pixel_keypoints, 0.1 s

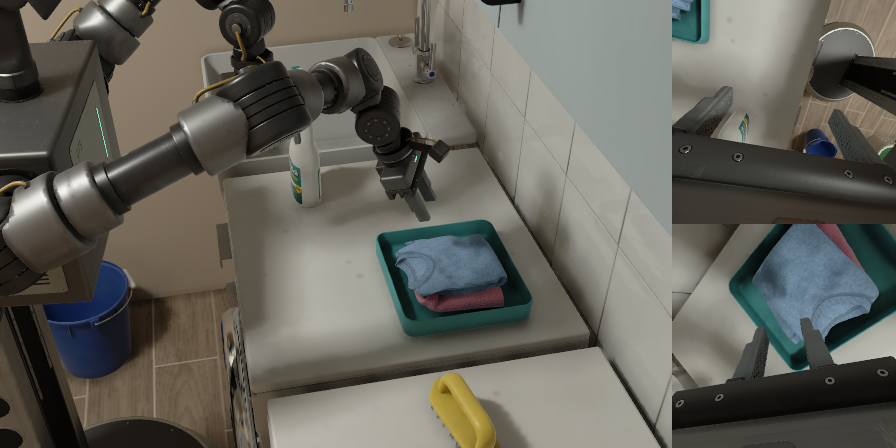R 155 -33 1434, 43 67 61, -28 74 -61, 38. L -127 -143 1416, 6 87 50, -98 14 -13, 110. Base. Camera 995, -3 -80 -61

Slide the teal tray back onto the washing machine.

R556396516584452514582484515 L409274501379380500451368500 B500500500
